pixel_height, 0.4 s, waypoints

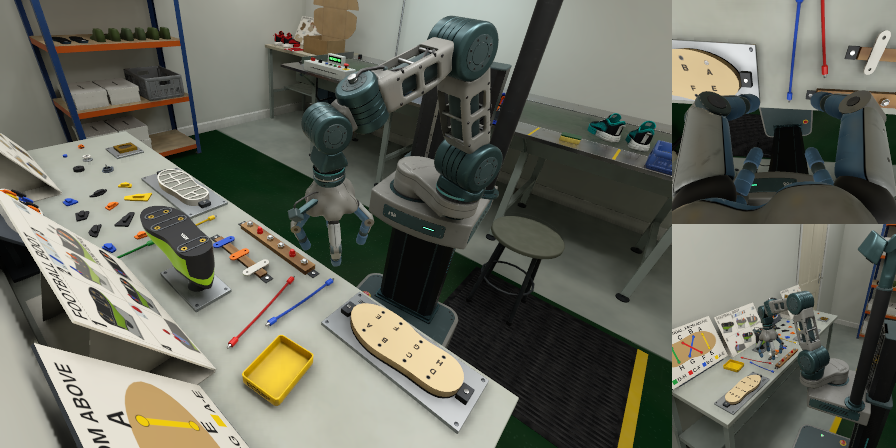R 29 462 609, 11 99 11, -10 -10 99, 95, tips 0 -55 158, 59 0 158, 0 59 158, -59 0 158. Base. Camera 609, 4 57 82, 100 -7 0

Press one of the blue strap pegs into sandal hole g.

R327258091516506489464t500520500i481500500m500481500r519500500 B500500500
